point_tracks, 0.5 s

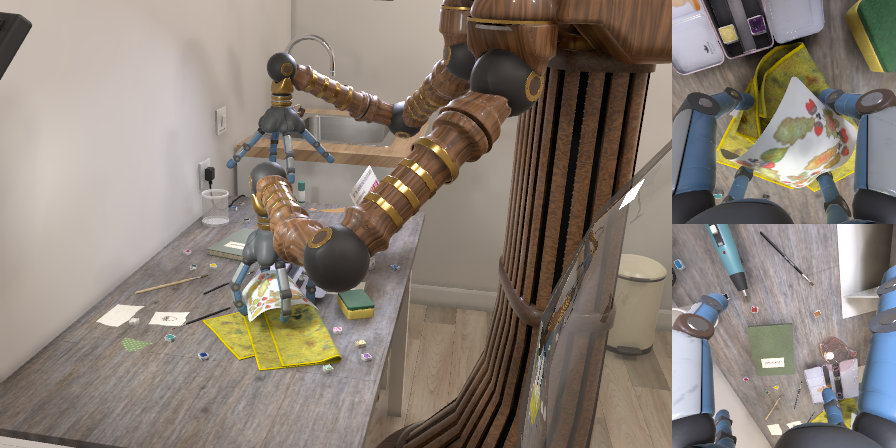R -156 -161 2093, -3 95 32, 30 32 -90, 195, tips 0 -110 179, 146 0 157, 0 109 179, -146 0 157. L -134 176 1635, 3 95 31, 94 -13 31, 128, tips 0 78 179, 69 0 179, 1 -71 179, -69 0 178. Base. Camera 749, 3 -95 -33
0: (280.6, 125.3, 2.054)
1: (272.0, 157.8, 2.190)
2: (289.7, 176.5, 1.996)
3: (0.000, -0.110, 0.179)
4: (0.146, 0.000, 0.157)
5: (0.000, 0.109, 0.179)
6: (-0.146, 0.000, 0.157)
10: (272.0, 251.4, 1.598)
11: (306.9, 296.2, 1.658)
12: (242.7, 307.4, 1.613)
13: (0.000, 0.078, 0.179)
14: (0.069, 0.000, 0.179)
15: (0.001, -0.071, 0.179)
16: (-0.069, 0.000, 0.178)
base: (0.000, 0.000, 0.000)

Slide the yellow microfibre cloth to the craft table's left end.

0: (280.6, 125.3, 2.054)
1: (272.0, 157.9, 2.190)
2: (289.7, 176.6, 1.996)
4: (0.146, 0.000, 0.158)
6: (-0.146, 0.000, 0.158)
10: (271.9, 249.5, 1.597)
11: (304.4, 294.8, 1.655)
12: (245.3, 305.1, 1.613)
13: (0.000, 0.071, 0.179)
14: (0.062, 0.000, 0.178)
15: (0.000, -0.064, 0.178)
16: (-0.063, 0.000, 0.178)
